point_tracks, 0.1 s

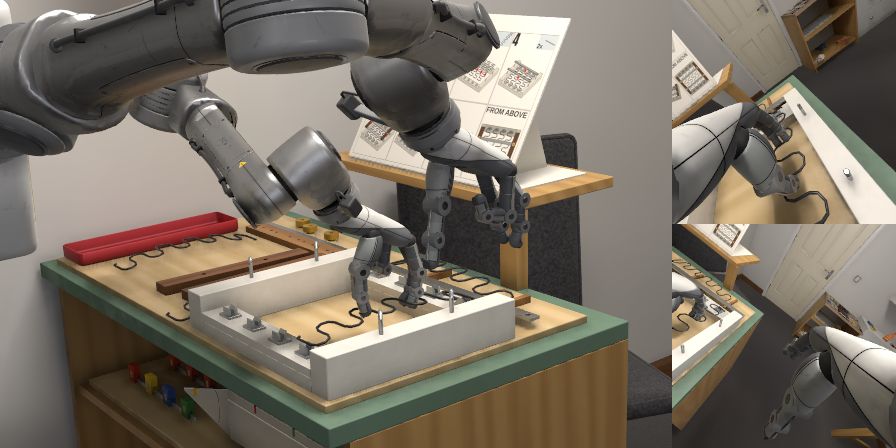R 147 23 1237, 5 96 26, 81 -19 55, 104, tips 9 -10 133, 26 112 135, 7 113 135, -11 43 72. L 71 106 1522, 5 97 23, -82 17 -55, 54, tips 13 -15 134, 25 -85 136, 7 -85 135, -11 -47 60. Base. Camera 592, -5 -96 -26
0: (466.1, 136.8, 1.205)
1: (425.1, 255.3, 1.203)
2: (508.7, 232.6, 1.271)
3: (0.009, -0.010, 0.133)
4: (0.026, 0.112, 0.135)
5: (0.007, 0.113, 0.135)
6: (-0.011, 0.043, 0.072)
10: (383.6, 214.7, 1.494)
11: (365.2, 306.5, 1.501)
12: (408.1, 295.2, 1.542)
13: (0.013, -0.015, 0.134)
14: (0.025, -0.085, 0.136)
15: (0.007, -0.085, 0.135)
16: (-0.011, -0.047, 0.060)
base: (0.000, 0.000, 0.000)

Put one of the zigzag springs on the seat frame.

0: (466.1, 136.8, 1.205)
1: (425.2, 255.3, 1.203)
2: (508.7, 232.5, 1.271)
10: (383.7, 222.4, 1.499)
11: (369.9, 312.7, 1.510)
12: (403.9, 303.6, 1.542)
13: (0.013, -0.025, 0.133)
14: (0.025, -0.080, 0.135)
15: (0.007, -0.080, 0.134)
